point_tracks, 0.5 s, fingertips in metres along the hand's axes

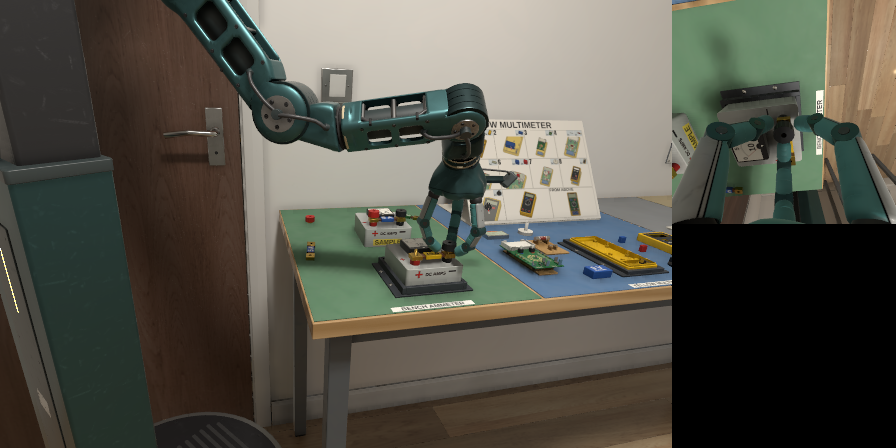R 204 36 706, -3 94 34, -41 30 -86, 29, tips 0 -23 152, 20 11 152, -20 11 152. Base. Camera 352, 3 -94 -34
0: (457.5, 177.8, 0.666)
1: (450.3, 238.5, 0.727)
2: (445.9, 247.7, 0.685)
3 thumb: (0.000, -0.023, 0.152)
4 index: (0.020, 0.011, 0.152)
5 middle: (-0.020, 0.011, 0.152)
base: (0.000, 0.000, 0.000)

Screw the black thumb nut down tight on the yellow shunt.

0: (458.0, 177.4, 0.665)
1: (440.3, 238.7, 0.722)
2: (457.1, 246.6, 0.690)
3 thumb: (0.000, -0.019, 0.152)
4 index: (0.015, 0.009, 0.152)
5 middle: (-0.015, 0.009, 0.152)
